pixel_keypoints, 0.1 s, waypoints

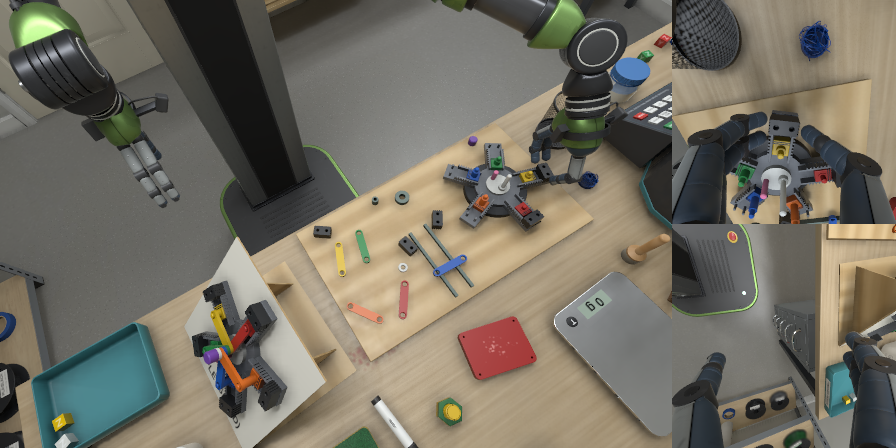R -318 -92 661, 22 63 75, 45 61 -65, 126, tips 0 -75 146, 12 74 147, -12 74 147. L 418 -112 718, 9 41 91, 24 87 -42, 37, tips 0 28 146, 12 -26 147, -12 -27 146. Base. Camera 697, -8 -42 -90

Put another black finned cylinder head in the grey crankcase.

R280339502319394501330456499i500500500m500500500 L748342466721421473708388470t500497499i500503499m500502500 B500500500
